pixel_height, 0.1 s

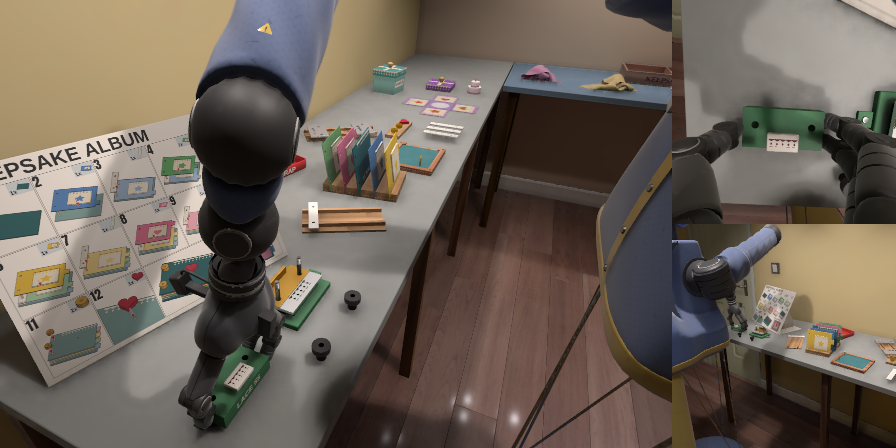R -132 479 370, -15 98 8, 42 -1 91, 98, tips 0 -62 177, 15 59 178, -15 58 178. Base. Camera 509, 1 54 84, 100 -1 0

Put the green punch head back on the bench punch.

R230363056500500500485t500521498i500482499m500482499 B500500500
